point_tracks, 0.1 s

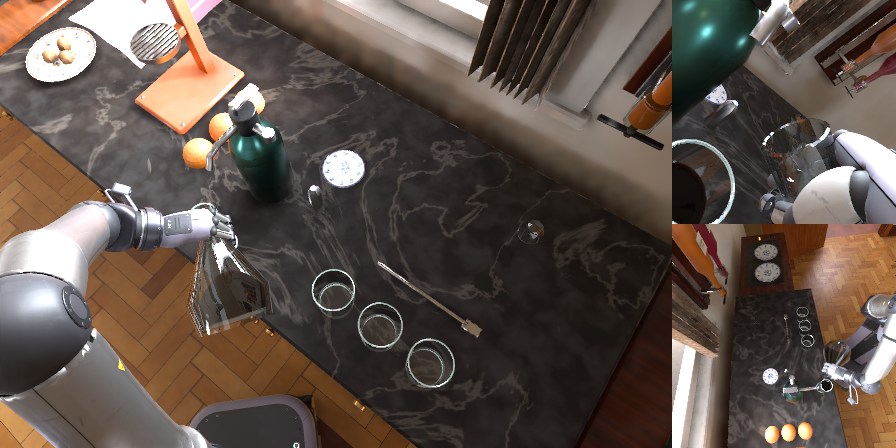R -198 21 750, 31 35 89, 92 -34 -19, 1, tips 14 33 102, 18 52 103, 4 41 103, -9 52 100. Camera 830, -6 -39 -92
0: (175.6, 208.6, 0.643)
1: (214.3, 237.1, 0.752)
2: (225.1, 233.1, 0.748)
3: (0.014, 0.033, 0.102)
4: (0.018, 0.052, 0.103)
5: (0.004, 0.041, 0.103)
6: (-0.009, 0.052, 0.100)

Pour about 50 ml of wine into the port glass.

0: (199.5, 191.5, 0.619)
1: (233.6, 212.2, 0.735)
2: (244.3, 209.0, 0.731)
3: (0.013, 0.052, 0.093)
4: (0.018, 0.047, 0.102)
5: (0.004, 0.038, 0.102)
6: (-0.010, 0.046, 0.097)
